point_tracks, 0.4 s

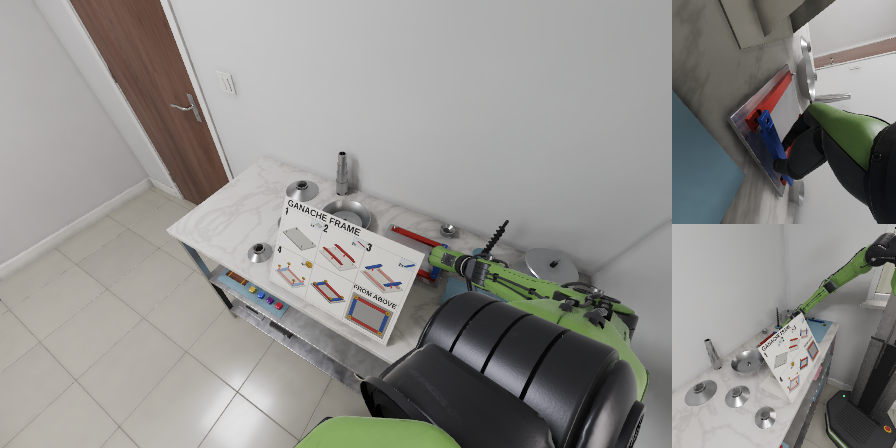R 354 125 903, 30 9 95, -88 -36 31, 6, tips 16 32 124, 16 61 126, 6 46 62, -10 43 56. Base. Head -38 48. Camera 788, 0 -67 -74
0: (441.3, 261.0, 0.789)
1: (442.4, 260.9, 0.899)
2: (434.7, 257.8, 0.907)
3: (0.016, 0.032, 0.124)
4: (0.016, 0.061, 0.126)
5: (0.006, 0.046, 0.062)
6: (-0.010, 0.043, 0.056)
base: (0.000, 0.000, 0.000)
head: (-0.663, 0.839)

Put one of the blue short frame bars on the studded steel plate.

0: (440.5, 262.6, 0.794)
1: (440.8, 261.9, 0.905)
2: (435.0, 259.6, 0.911)
3: (0.017, 0.048, 0.119)
4: (0.018, 0.045, 0.120)
6: (-0.010, 0.042, 0.056)
